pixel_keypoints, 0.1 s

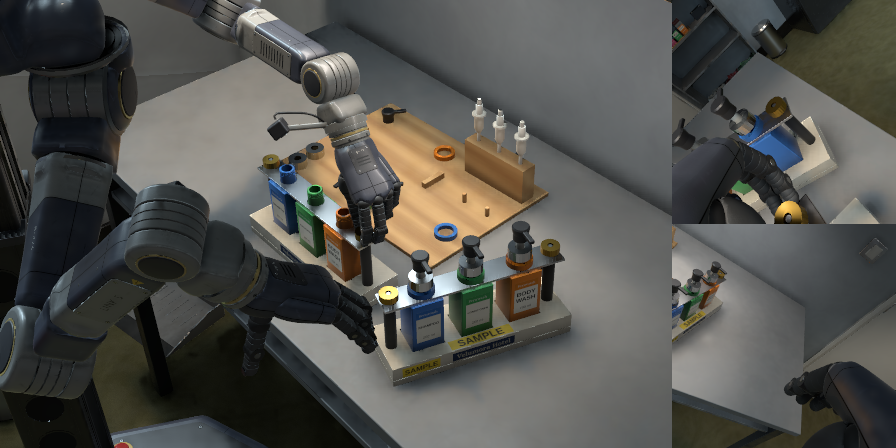R -33 126 1084, 7 77 63, 92 -29 26, 96, tips 15 -12 123, 21 106 124, 4 106 125, -13 107 122, -28 104 102. L 43 10 1604, 8 77 64, -43 -55 72, 20, tips 14 -30 124, 23 -65 125, 6 -64 125, -10 -40 61, -21 -39 55. Base. Camera 1160, -7 -77 -63

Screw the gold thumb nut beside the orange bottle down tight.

R455551500 L521414500525500497527516503t502483495i498509497m500510496r500500498l500500499 B500500500
